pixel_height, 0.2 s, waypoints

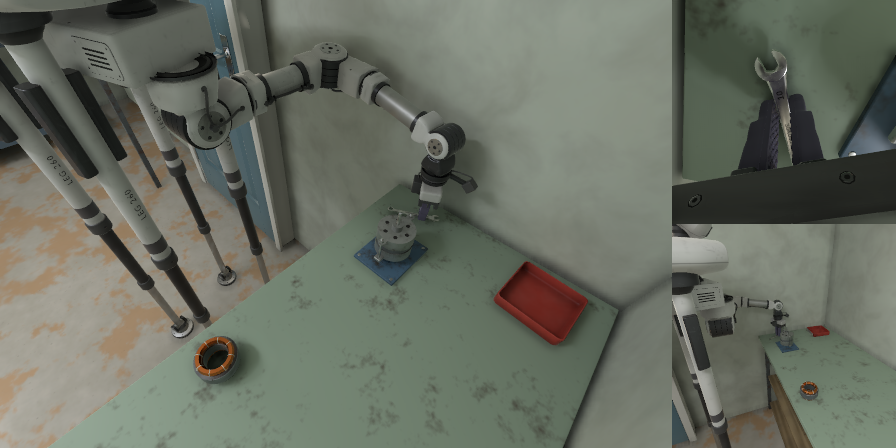R 240 596 585, 0 100 1, -27 1 -96, 11. Base. Camera 624, 1 74 68, 100 -1 0

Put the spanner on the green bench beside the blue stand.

R422215020500500499489 B500500500
